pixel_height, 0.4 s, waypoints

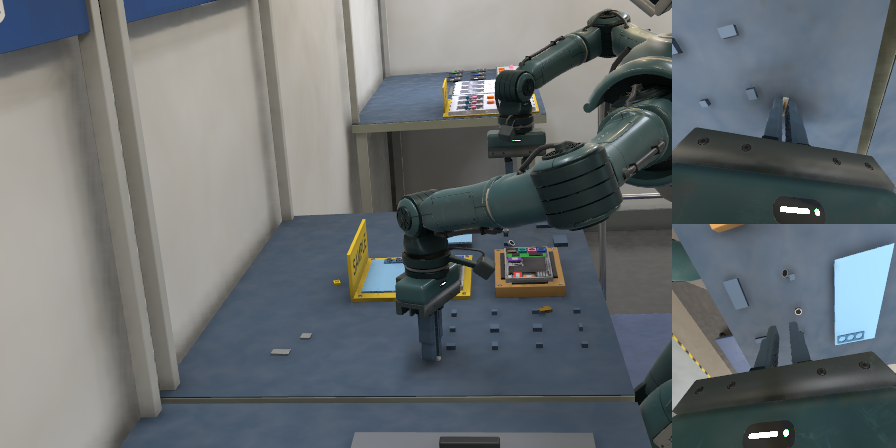R 321 495 1793, 0 100 0, -99 0 16, 16. L 91 577 1252, 0 100 -1, -55 -1 -83, 6. Base. Camera 592, -2 29 96, 100 9 0

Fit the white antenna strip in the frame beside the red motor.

R516189097501500500500 L432341025501501500499 B500500500
